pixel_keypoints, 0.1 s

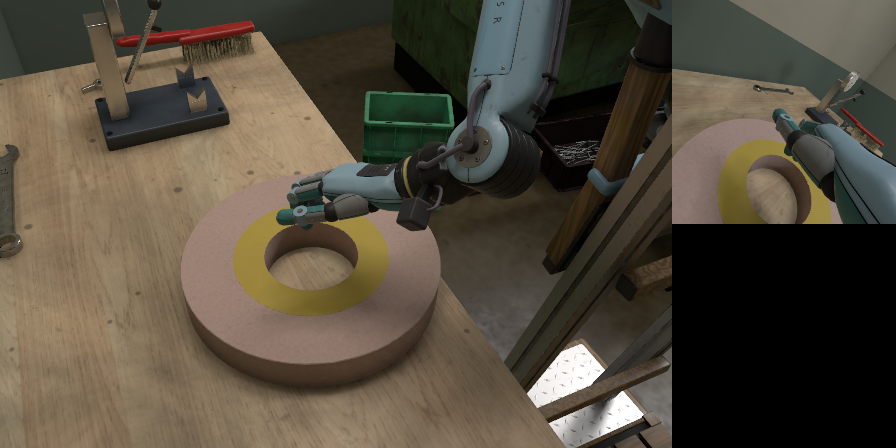R -8 23 769, -32 70 64, -81 -55 20, 0, tips 65 96 79, 23 80 105, 5 84 111, -14 78 105, -32 68 91. Camera 663, 1 -73 -69

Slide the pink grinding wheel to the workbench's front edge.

R527380468499504471486490471t500500500i500499500m500500500r500500500l500500500
